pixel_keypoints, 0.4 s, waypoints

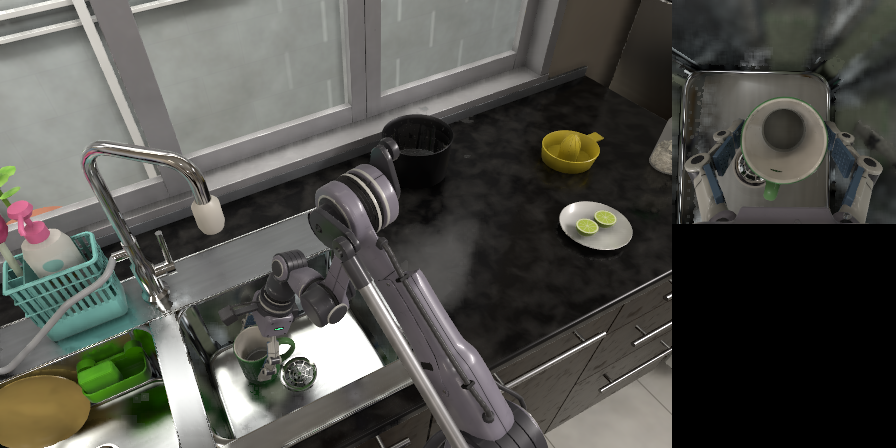R -159 256 964, -34 78 53, -43 -63 65, 96. Camera 1616, -6 -70 -71

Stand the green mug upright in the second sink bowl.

R435626496429726496410656496
